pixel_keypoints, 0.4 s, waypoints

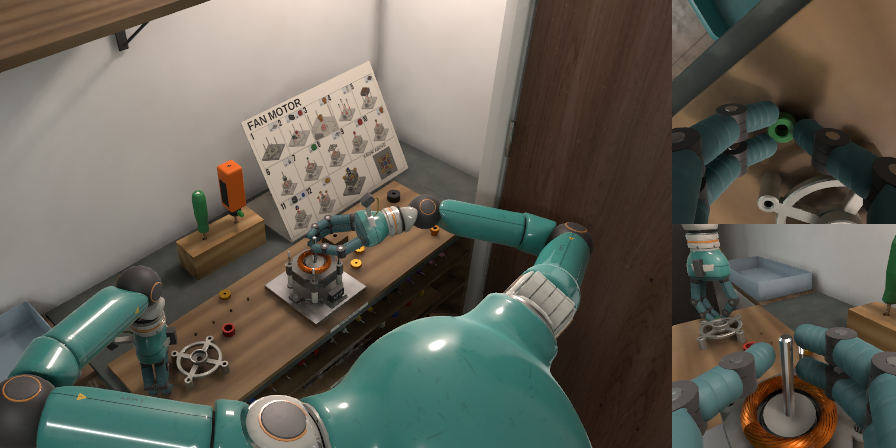R -39 38 1362, -95 27 -14, -28 -61 74, 12, tips 0 -14 146, 12 14 147, -12 15 147. L -320 290 1246, 1 79 61, -8 -60 79, 9, tips 0 14 145, 12 -11 146, -12 -12 146. Base. Camera 1046, -1 -77 -64

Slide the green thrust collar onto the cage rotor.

R535501499482534497478516500t500498500i500501500m500501500 L319646492331709489329721495t500495499i500504499m500503499 B500500500
